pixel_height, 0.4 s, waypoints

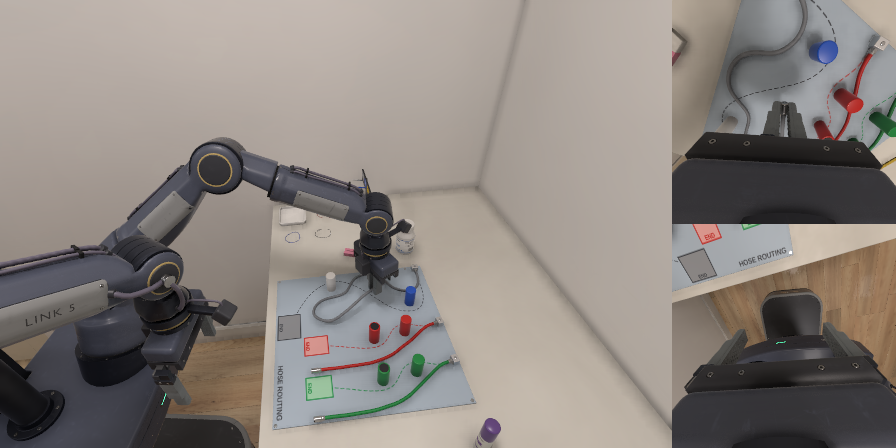R -254 531 311, 0 100 0, -5 0 -100, 110. L 68 649 565, 2 100 1, 51 -1 -86, 10. Camera 713, -3 62 78, 100 4 0

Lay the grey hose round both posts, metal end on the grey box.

R196361182500500500500 L381236222509526467490
